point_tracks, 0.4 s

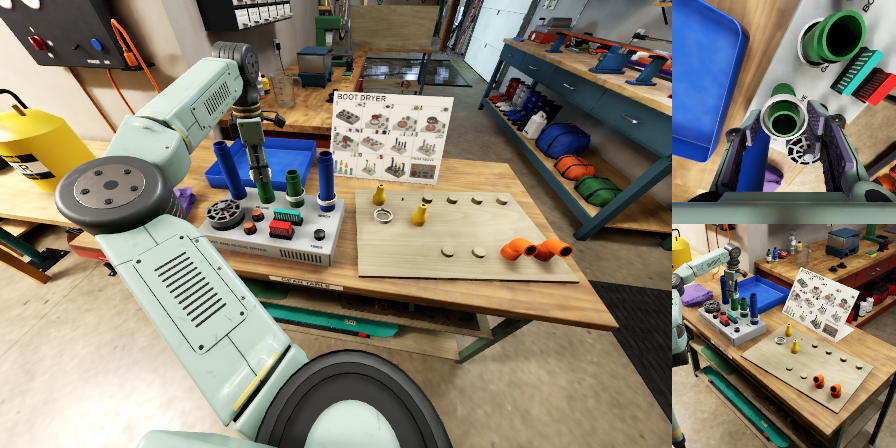R -214 -152 630, -4 72 70, 32 67 -67, 56. Base. Camera 519, 0 -69 -72
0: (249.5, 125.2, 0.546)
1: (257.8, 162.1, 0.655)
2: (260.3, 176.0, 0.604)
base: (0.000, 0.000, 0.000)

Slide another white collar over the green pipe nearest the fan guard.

0: (251.1, 142.8, 0.574)
1: (261.1, 175.0, 0.685)
2: (263.7, 188.8, 0.636)
